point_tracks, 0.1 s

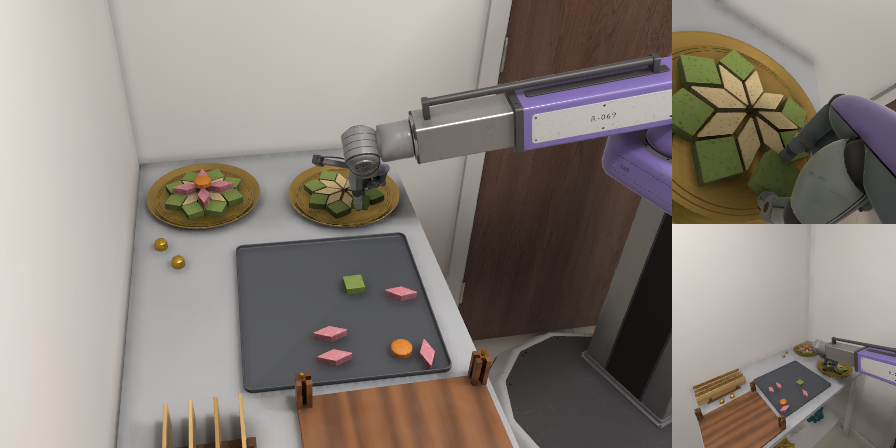R 53 -54 1511, -1 79 62, 22 -60 77, 11, tips 15 25 122, 15 71 123, 7 32 70, -8 29 65, -16 31 56. Camera 1753, 2 -79 -61
0: (361.3, 151.5, 1.437)
1: (357.9, 202.3, 1.499)
2: (360.7, 194.1, 1.523)
3: (0.015, 0.025, 0.122)
4: (0.015, 0.071, 0.123)
5: (0.007, 0.032, 0.070)
6: (-0.008, 0.029, 0.065)
7: (-0.016, 0.031, 0.056)

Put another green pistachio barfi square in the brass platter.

0: (361.4, 152.4, 1.439)
1: (358.5, 201.6, 1.505)
2: (360.3, 196.3, 1.521)
3: (0.016, 0.035, 0.120)
4: (0.016, 0.062, 0.122)
6: (-0.008, 0.029, 0.063)
7: (-0.016, 0.031, 0.057)
